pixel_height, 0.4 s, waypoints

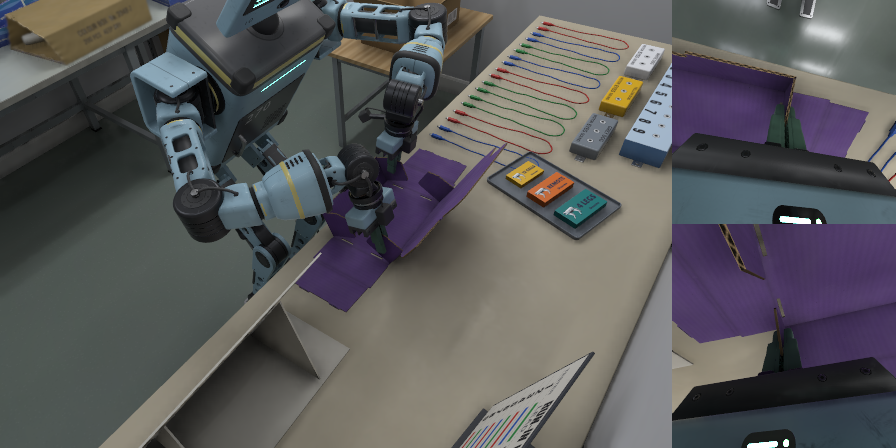R 41 863 759, 22 96 -17, 60 1 80, 2. L 83 854 1011, -8 99 7, 60 -1 80, 2. Base. Camera 913, -5 72 69, 100 7 0

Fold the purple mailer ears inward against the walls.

R377245041482499476498 L399172048527499537498
